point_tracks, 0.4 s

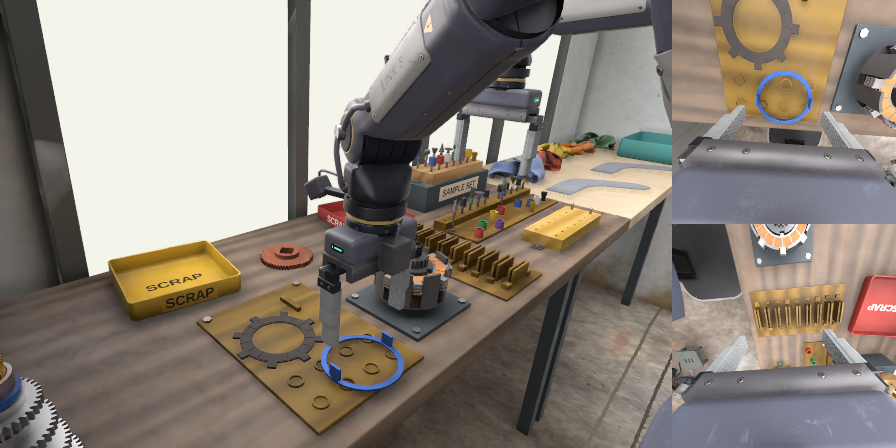R 266 -109 744, -4 93 37, -69 -29 66, 110. L 37 112 531, -4 93 37, 72 -23 66, 110. Base. Camera 377, 4 -93 -37
0: (502.5, 87.0, 0.700)
1: (526.9, 167.6, 0.701)
2: (456.5, 152.9, 0.786)
10: (372.5, 223.6, 0.487)
11: (397.9, 296.3, 0.574)
12: (326.3, 335.1, 0.488)
base: (0.000, 0.000, 0.000)

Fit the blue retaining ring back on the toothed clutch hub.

0: (502.4, 87.0, 0.700)
1: (526.9, 167.7, 0.701)
2: (456.5, 153.0, 0.787)
10: (369.8, 252.8, 0.500)
11: (395.1, 319.6, 0.587)
12: (324.9, 361.3, 0.502)
